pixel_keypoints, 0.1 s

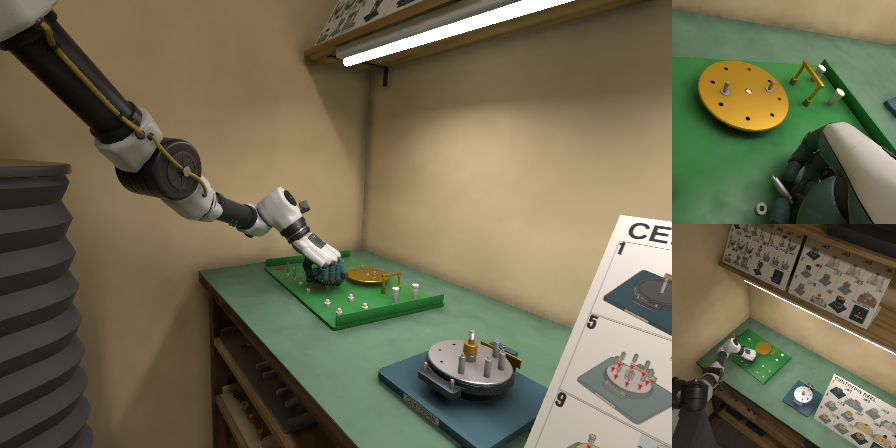R -25 150 900, 1 95 32, 94 10 -32, 8, tips 17 30 106, 18 63 108, 6 43 74, -10 40 66, -22 39 60. Base. Camera 323, 4 -98 -19

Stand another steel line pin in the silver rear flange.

R487525501482592502495596499t501500500i500500500m500500500r500500500l501500499 B500500500
